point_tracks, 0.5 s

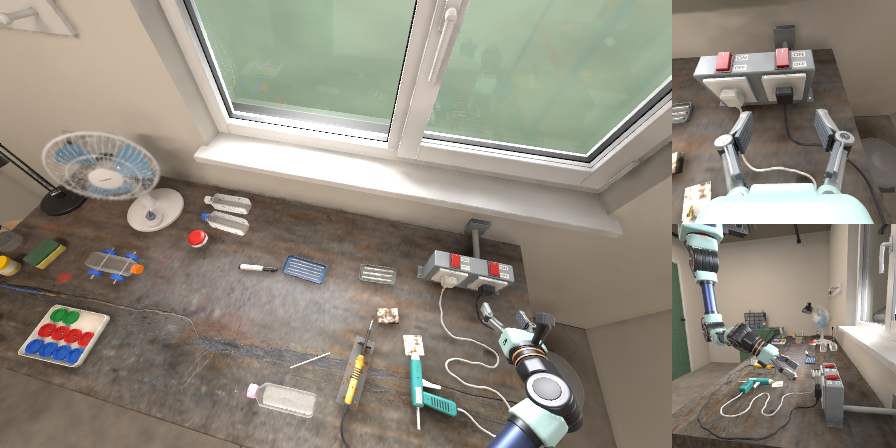R 441 233 678, 19 -39 90, 97 21 -11, 77. Base. Camera 846, 0 -54 -84
0: (522.9, 349.0, 0.570)
1: (482.5, 306.6, 0.683)
2: (520.7, 315.5, 0.672)
base: (0.000, 0.000, 0.000)

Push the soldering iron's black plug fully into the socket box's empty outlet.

done
